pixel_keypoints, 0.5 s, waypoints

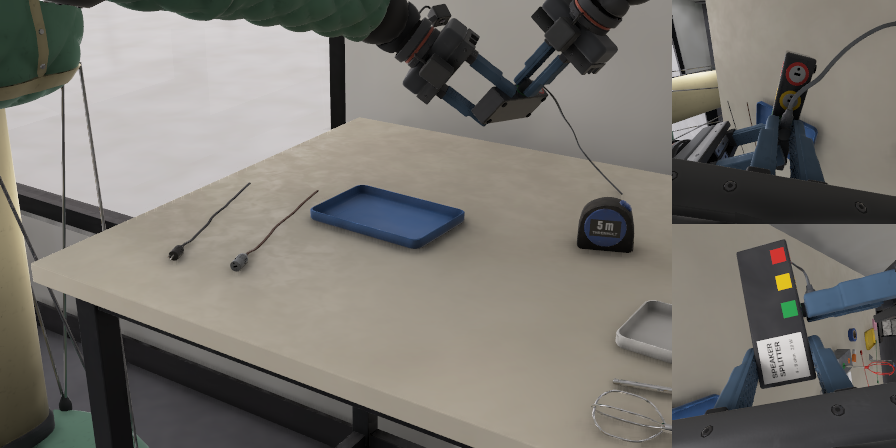R 223 -171 1375, 80 59 11, 53 -61 -58, 50. L 273 -200 1380, -54 62 57, 56 77 -30, 13. Camera 547, -2 -92 -39

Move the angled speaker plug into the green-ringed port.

R589241500643340498669297502 L758180491711294489687253494
